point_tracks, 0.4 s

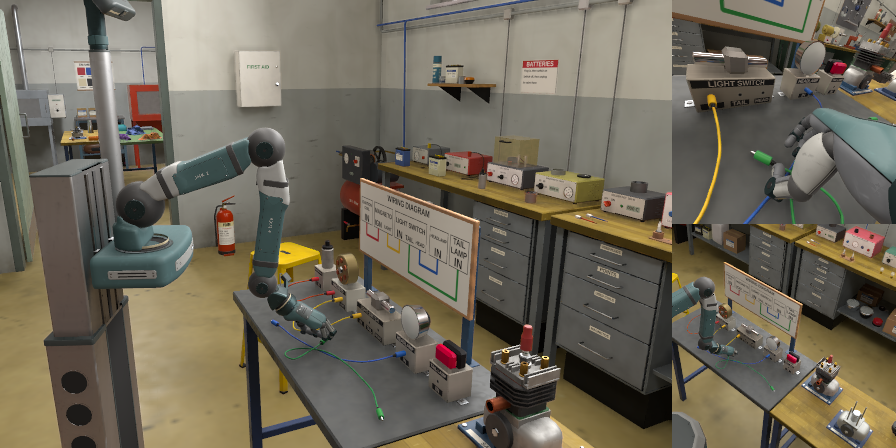R -47 318 1524, 19 75 63, 89 14 -43, 17, tips 17 24 107, 17 70 107, 7 43 74. Base. Camera 1521, 0 -96 -27
0: (308.9, 308.5, 1.448)
1: (312.3, 335.0, 1.532)
2: (324.0, 338.0, 1.516)
3: (0.017, 0.024, 0.107)
4: (0.017, 0.070, 0.107)
5: (0.007, 0.043, 0.074)
base: (0.000, 0.000, 0.000)

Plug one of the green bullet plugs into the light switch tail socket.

0: (310.4, 308.4, 1.459)
1: (314.0, 334.0, 1.545)
2: (325.7, 336.9, 1.529)
3: (0.017, 0.024, 0.106)
